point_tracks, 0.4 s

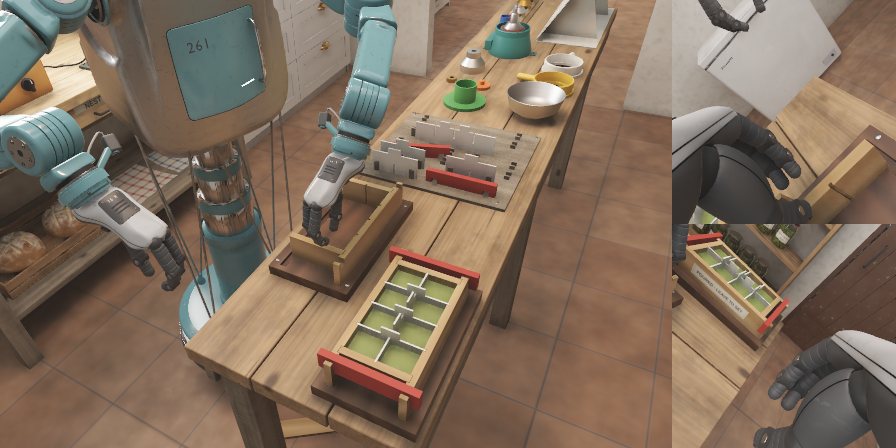R -247 69 724, 6 77 64, 86 28 -42, 28, tips 15 25 125, 24 68 126, 6 68 125. L -15 11 890, 6 78 63, 57 -54 62, 20, tips 15 -29 124, 24 -64 126, 7 -64 126. Base. Camera 1479, -6 -77 -63
0: (131.0, 204.4, 0.648)
1: (145.8, 267.0, 0.734)
2: (170.4, 277.9, 0.714)
3: (0.015, 0.025, 0.125)
4: (0.024, 0.068, 0.126)
5: (0.006, 0.068, 0.125)
10: (320.7, 171.0, 0.815)
11: (332.9, 223.3, 0.902)
12: (319.2, 236.2, 0.878)
13: (0.015, -0.029, 0.124)
14: (0.024, -0.064, 0.126)
15: (0.007, -0.064, 0.126)
base: (0.000, 0.000, 0.000)

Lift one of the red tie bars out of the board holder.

0: (131.0, 204.3, 0.648)
1: (145.7, 266.8, 0.734)
2: (170.3, 277.8, 0.714)
4: (0.024, 0.067, 0.125)
5: (0.006, 0.069, 0.125)
10: (341.8, 135.2, 0.845)
11: (350.6, 188.9, 0.933)
12: (339.5, 201.2, 0.906)
